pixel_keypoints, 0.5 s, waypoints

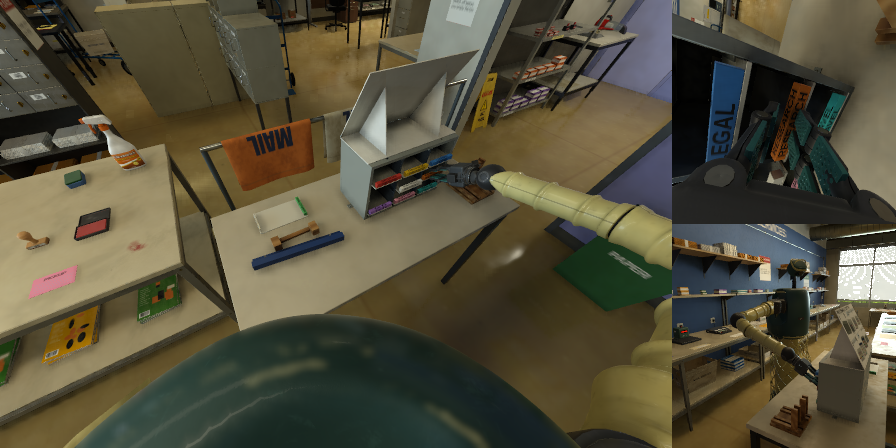R 428 -218 975, -41 -27 87, 25 89 39, 24. Base. Head 8 51. Camera 766, 0 -62 -78

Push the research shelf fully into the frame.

R630427474604418479604429474 B500500501 E501500
